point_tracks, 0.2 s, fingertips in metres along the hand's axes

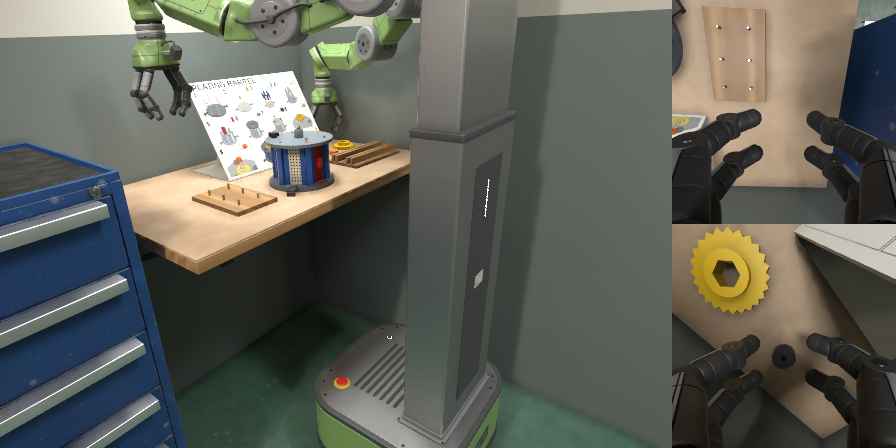R -38 -353 1625, 4 92 40, -98 11 -14, 40, tips 18 -28 147, 18 28 147, -18 28 146, -18 -29 147. L -380 -252 981, 4 91 40, -63 33 -70, 39, tips 18 27 146, 18 -28 146, -18 -28 147, -18 28 147. Base. Camera 1179, -4 -92 -40
0: (323.0, 94.3, 1.577)
1: (332.6, 127.1, 1.629)
2: (316.6, 128.3, 1.620)
3 thumb: (0.018, -0.028, 0.147)
4 index: (0.018, 0.028, 0.147)
5 middle: (-0.018, 0.028, 0.146)
6 ring: (-0.018, -0.029, 0.147)
10: (154.0, 53.1, 0.932)
11: (152.8, 112.6, 0.960)
12: (176.6, 108.5, 1.001)
13 thumb: (0.018, 0.027, 0.146)
14 index: (0.018, -0.028, 0.146)
15 middle: (-0.018, -0.028, 0.147)
16 ring: (-0.018, 0.028, 0.147)
base: (0.000, 0.000, 0.000)

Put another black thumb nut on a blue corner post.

0: (323.5, 100.2, 1.586)
1: (333.0, 132.6, 1.639)
2: (317.2, 133.9, 1.628)
10: (153.9, 53.2, 0.932)
11: (152.8, 112.7, 0.960)
12: (176.6, 108.6, 1.001)
13 thumb: (0.018, 0.028, 0.146)
14 index: (0.018, -0.029, 0.146)
